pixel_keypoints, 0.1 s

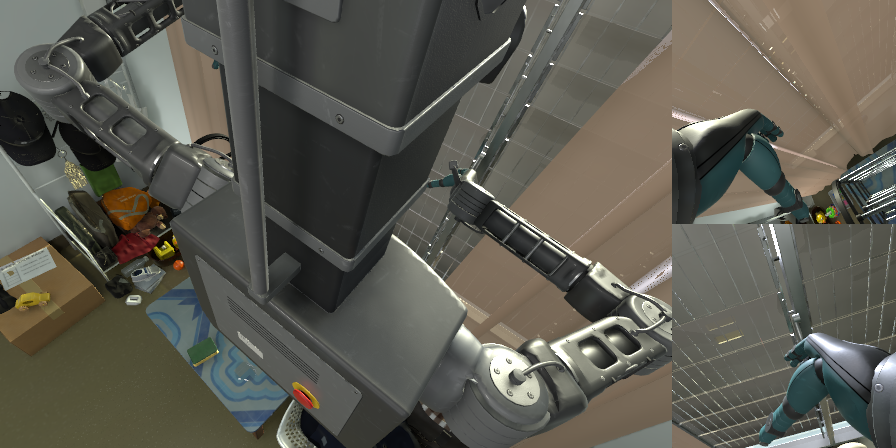R 285 -121 972, -44 -14 88, 87 -32 38, 96, tips 15 -12 123, 21 106 124, 5 103 126, -13 108 121. L -263 -425 944, -32 61 72, -63 44 -65, 96, tips 15 12 123, 21 -106 124, 4 -106 125, -13 -107 122. Base. Camera 1794, 11 -63 -77

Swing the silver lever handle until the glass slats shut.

R643432478590440475621422481t500500500i500500500m498509497r501500500 L401195519375266517411257517 B500500500
